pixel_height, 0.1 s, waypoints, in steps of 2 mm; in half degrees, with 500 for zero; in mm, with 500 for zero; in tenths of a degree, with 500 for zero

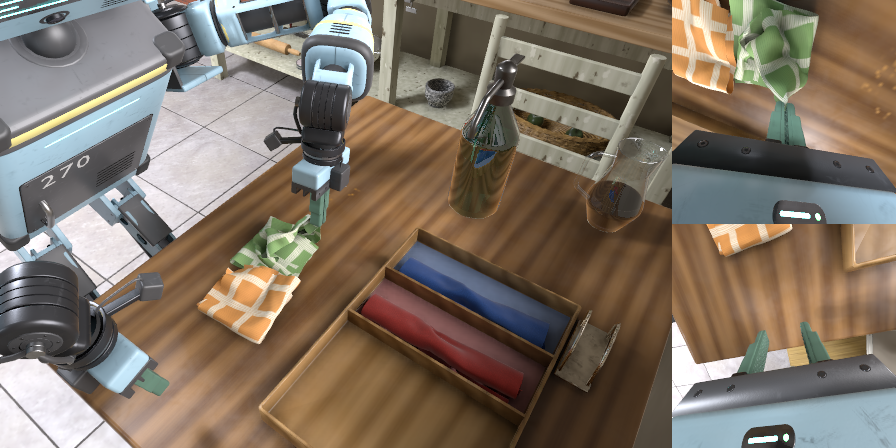R -249 585 314, 15 97 21, 81 0 -59, 45. L -34 610 625, -8 99 -14, 47 17 87, 2. Base. Camera 1446, 0 71 71, 100 0 0

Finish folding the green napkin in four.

R143373430499500501501 L321209420496501502498 B500500500
